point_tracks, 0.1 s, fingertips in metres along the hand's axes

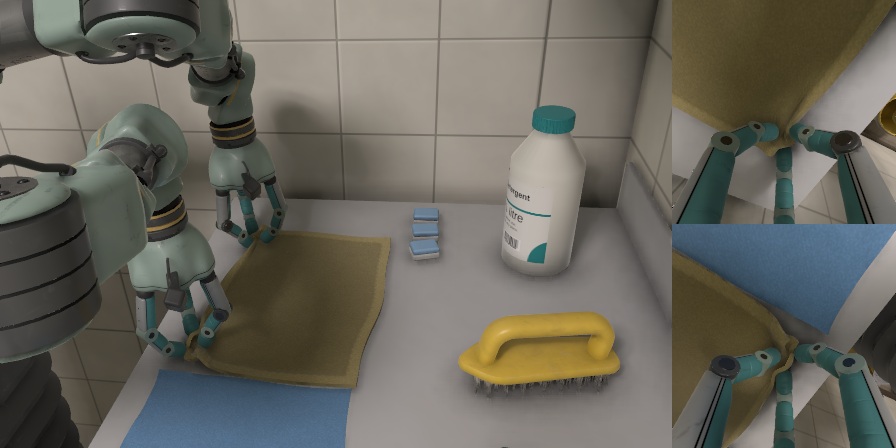R -168 131 751, 12 86 50, -97 -1 25, 20, tips 0 -13 146, 18 11 146, -17 11 146. L -119 15 940, 12 86 50, -67 44 -60, 18, tips 0 15 146, 13 -8 146, -19 -10 146. Camera 507, -5 -86 -52
0: (166.9, 249.4, 0.691)
1: (207.9, 335.9, 0.746)
2: (176.7, 333.9, 0.756)
3 thumb: (0.000, -0.013, 0.146)
4 index: (0.018, 0.011, 0.146)
5 middle: (-0.017, 0.011, 0.146)
10: (238.6, 158.6, 0.880)
11: (244.4, 238.8, 0.928)
12: (264.0, 227.1, 0.951)
13 thumb: (0.000, 0.015, 0.146)
14 index: (0.013, -0.008, 0.146)
15 middle: (-0.019, -0.010, 0.146)

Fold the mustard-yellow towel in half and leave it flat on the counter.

0: (171.1, 251.6, 0.690)
1: (209.3, 337.9, 0.746)
2: (183.1, 336.2, 0.755)
3 thumb: (0.000, -0.009, 0.147)
4 index: (0.016, 0.009, 0.146)
5 middle: (-0.014, 0.009, 0.147)
10: (241.7, 159.5, 0.880)
11: (248.9, 238.6, 0.930)
12: (265.2, 228.9, 0.949)
13 thumb: (0.000, 0.011, 0.147)
14 index: (0.010, -0.006, 0.147)
15 middle: (-0.015, -0.009, 0.147)
